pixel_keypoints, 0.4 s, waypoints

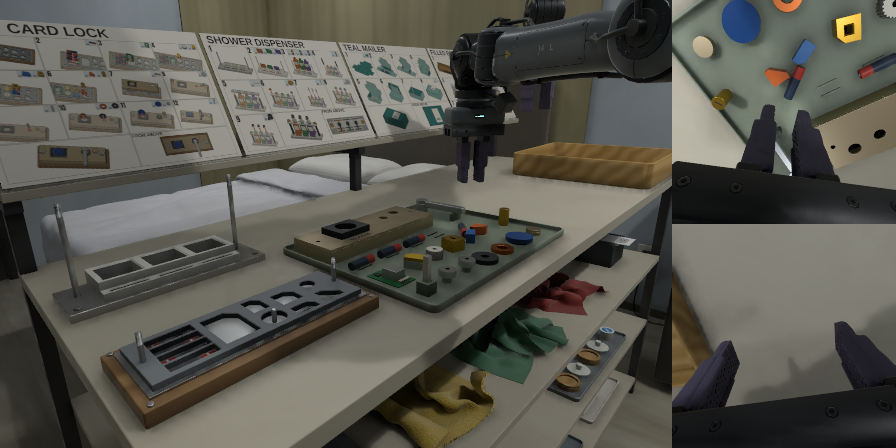R 495 -293 1074, 3 96 29, -73 22 -65, 94. L 250 -91 807, 3 96 29, -100 6 -7, 20. Base. Camera 271, -3 -96 -29

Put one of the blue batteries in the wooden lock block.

R703245500 L627364532614459535635459526 B500500500
